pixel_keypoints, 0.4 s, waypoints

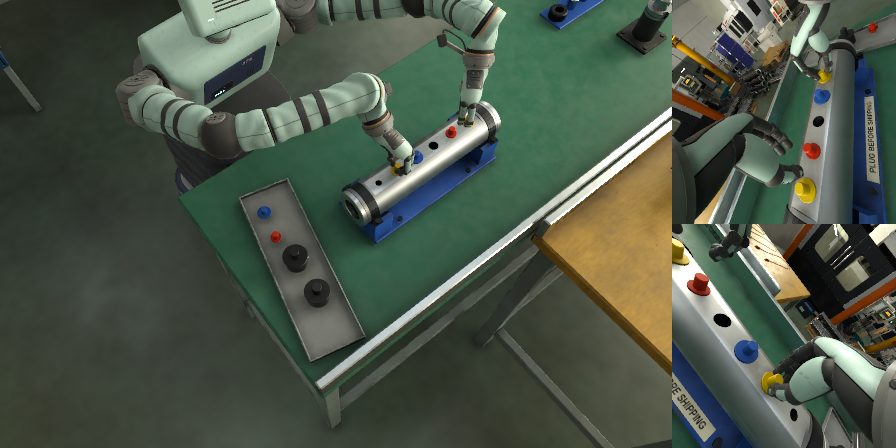R 136 -129 1224, 2 45 89, 74 60 -32, 9, tips 12 28 105, 18 52 106, 3 47 105. L 283 -245 1241, 1 45 89, 6 -89 45, 25, tips 12 -21 105, 18 -58 106, 3 -58 105. Base. Camera 1178, -2 -45 -89

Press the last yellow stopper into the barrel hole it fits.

R558356473546398477561415473t500493500i499506500m500509500 L616291497605331498607358496t500500500i500500500m500500500 B500500500
